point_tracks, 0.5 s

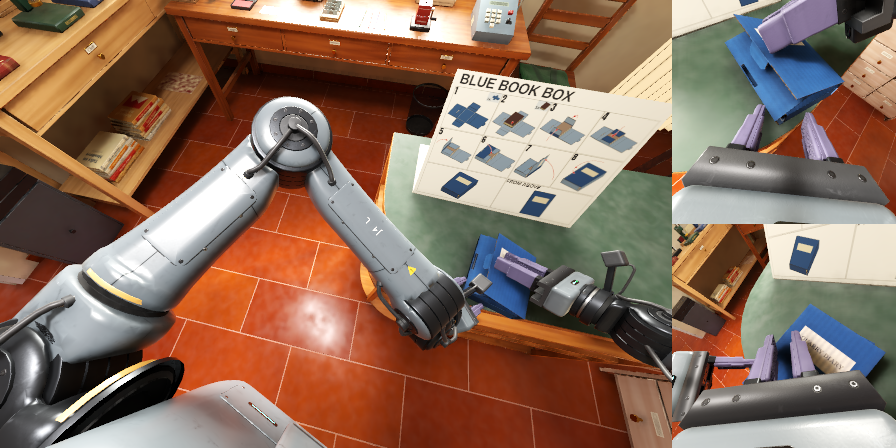R 371 84 512, -49 -39 78, 87 -23 43, 22. L 296 160 533, 73 0 68, 37 84 -39, 52. Base. Camera 1421, 0 -42 -91
0: (576.4, 296.6, 0.419)
1: (499.9, 264.4, 0.503)
2: (510.8, 258.6, 0.521)
10: (443.8, 306.8, 0.451)
11: (475.4, 309.6, 0.519)
12: (456.7, 278.9, 0.547)
base: (0.000, 0.000, 0.000)

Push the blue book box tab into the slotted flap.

0: (576.8, 294.1, 0.429)
1: (504.5, 261.4, 0.518)
2: (509.7, 258.6, 0.527)
10: (444.2, 307.2, 0.451)
11: (475.3, 310.0, 0.520)
12: (456.8, 279.4, 0.548)
